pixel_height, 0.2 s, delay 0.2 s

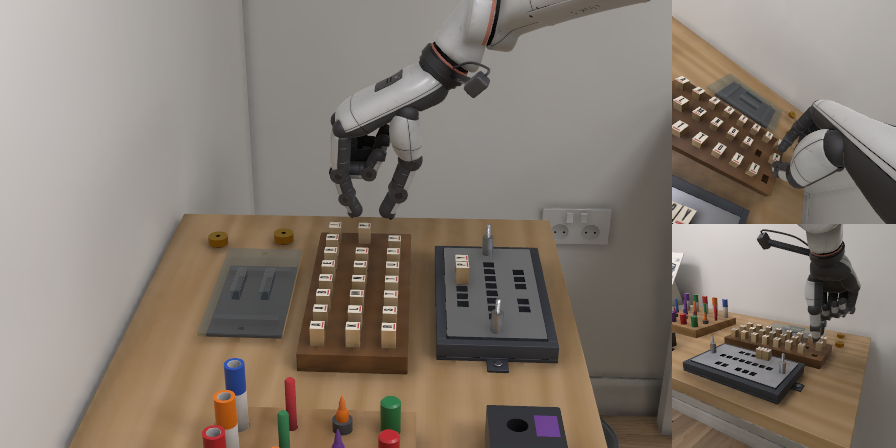R 36 561 1194, -5 100 1, -99 -5 10, 8, tips 21 45 177, 23 88 179, 8 62 106, -14 58 94, -30 55 84. Base. Camera 642, -1 44 90, 100 2 0

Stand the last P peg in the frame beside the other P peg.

R366221052500500501499t500500500i500500500m500500500r500500500l500501500 B500500500
